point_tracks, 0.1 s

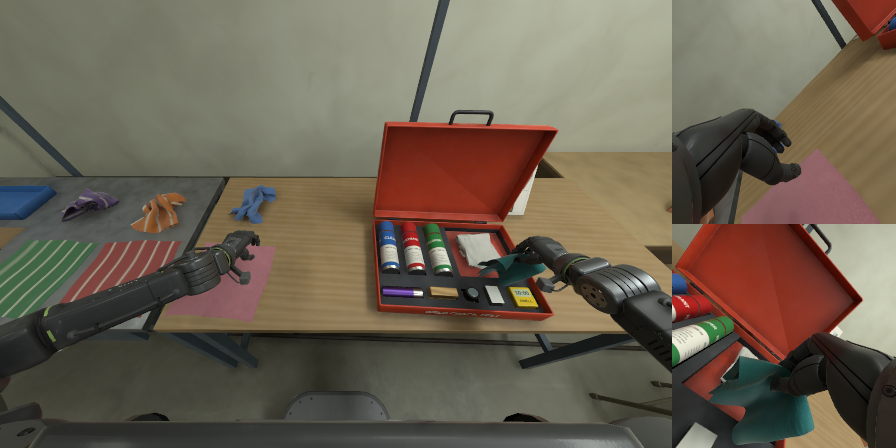R 469 83 579, 2 36 93, 5 -93 36, 0, tips 13 31 106, 19 45 106, 3 43 108, -10 39 102, -23 40 92. L -236 74 644, 6 37 93, -16 92 -35, 24, tips 13 -21 105, 18 -58 105, 3 -57 105, -10 -58 102, -23 -60 92. Base. Head 0 49. Camera 635, 0 -66 -75
0: (558.8, 241.9, 0.467)
1: (517.5, 259.0, 0.575)
2: (515.5, 251.3, 0.582)
3: (0.013, 0.031, 0.106)
4: (0.019, 0.045, 0.106)
5: (0.003, 0.043, 0.108)
6: (-0.010, 0.039, 0.102)
7: (-0.023, 0.040, 0.092)
10: (232.6, 235.6, 0.532)
11: (250.4, 256.2, 0.636)
12: (254.9, 241.4, 0.651)
13: (0.013, -0.021, 0.105)
14: (0.018, -0.058, 0.105)
15: (0.003, -0.057, 0.105)
16: (-0.010, -0.058, 0.102)
17: (-0.023, -0.060, 0.092)
base: (0.000, 0.000, 0.000)
head: (0.002, 0.851)

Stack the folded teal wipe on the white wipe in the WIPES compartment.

0: (549.0, 235.9, 0.489)
1: (511.8, 256.1, 0.594)
2: (509.7, 248.9, 0.602)
3: (0.014, 0.049, 0.100)
4: (0.017, 0.036, 0.103)
5: (0.004, 0.035, 0.104)
6: (-0.010, 0.038, 0.102)
10: (232.6, 235.6, 0.532)
11: (250.4, 256.3, 0.636)
12: (255.0, 241.3, 0.651)
13: (0.013, -0.020, 0.105)
15: (0.003, -0.058, 0.105)
head: (0.004, 0.850)
